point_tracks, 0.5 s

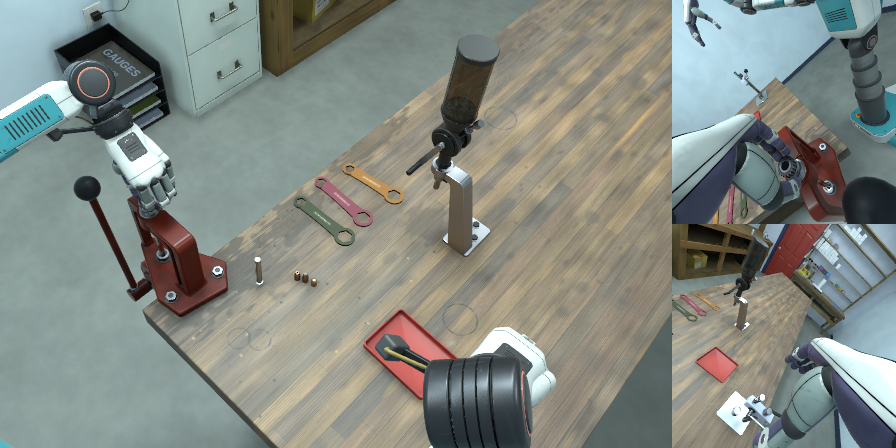R 157 180 680, -6 58 81, 68 -57 46, 93, tips 15 -10 122, 21 103 119, 4 105 123, -13 105 119, -28 101 98. L -336 -41 1087, -6 58 81, -72 -59 37, 32, tips 15 -24 122, 21 -71 123, 4 -71 123, -13 -71 120, -27 -73 108. Camera 1085, 6 -58 -81
0: (508.8, 339.7, 0.583)
1: (446.6, 423.0, 0.654)
2: (505.5, 351.6, 0.706)
3: (0.015, -0.010, 0.122)
4: (0.021, 0.103, 0.119)
5: (0.004, 0.105, 0.123)
6: (-0.013, 0.105, 0.119)
7: (-0.028, 0.101, 0.098)
10: (129.4, 153.9, 0.989)
11: (135.2, 191.1, 1.096)
12: (153.0, 208.1, 1.077)
13: (0.015, -0.024, 0.122)
14: (0.021, -0.071, 0.123)
15: (0.004, -0.071, 0.123)
16: (-0.013, -0.071, 0.120)
17: (-0.027, -0.073, 0.108)

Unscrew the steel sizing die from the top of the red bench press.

0: (508.8, 339.7, 0.583)
1: (446.7, 423.0, 0.654)
2: (505.6, 351.6, 0.706)
10: (130.0, 154.4, 0.989)
11: (136.5, 193.1, 1.094)
12: (152.7, 206.8, 1.079)
13: (0.015, -0.028, 0.122)
14: (0.021, -0.067, 0.123)
15: (0.004, -0.066, 0.123)
16: (-0.013, -0.066, 0.120)
17: (-0.027, -0.068, 0.108)
